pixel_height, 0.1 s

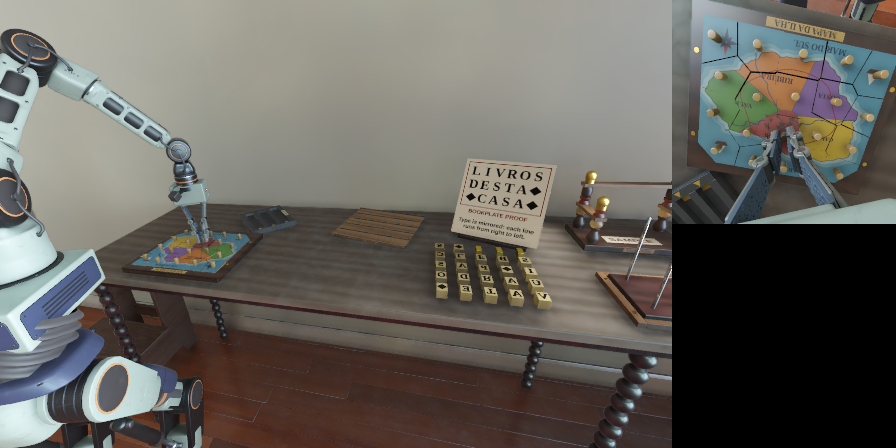R -470 441 930, 0 100 -1, -98 0 -20, 11. Base. Camera 488, -3 42 91, 100 7 0

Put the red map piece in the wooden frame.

R201236044500500500496 B500500500
